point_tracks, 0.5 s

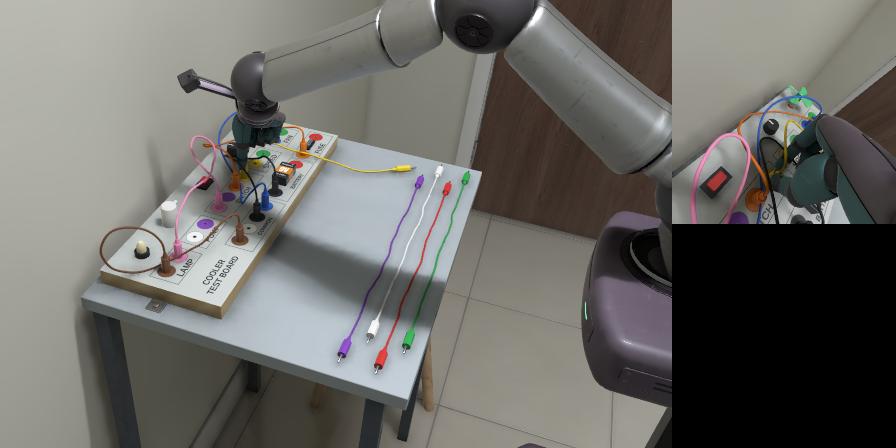R -156 -112 1189, -20 76 61, 7 -61 79, 0, tips 14 35 124, 16 56 126, 6 43 70, -10 40 61, -21 39 55. Base. Camera 1534, 7 -79 -61
0: (251.8, 94.4, 1.116)
1: (241.4, 159.9, 1.181)
2: (243.5, 153.5, 1.197)
3: (0.014, 0.035, 0.124)
4: (0.016, 0.056, 0.126)
5: (0.006, 0.043, 0.070)
6: (-0.010, 0.040, 0.061)
7: (-0.021, 0.039, 0.055)
base: (0.000, 0.000, 0.000)

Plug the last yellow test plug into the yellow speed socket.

0: (252.4, 92.4, 1.114)
1: (241.5, 159.5, 1.176)
2: (244.4, 150.4, 1.199)
3: (0.015, 0.030, 0.124)
4: (0.015, 0.064, 0.125)
5: (0.006, 0.043, 0.074)
6: (-0.010, 0.040, 0.065)
7: (-0.021, 0.039, 0.059)
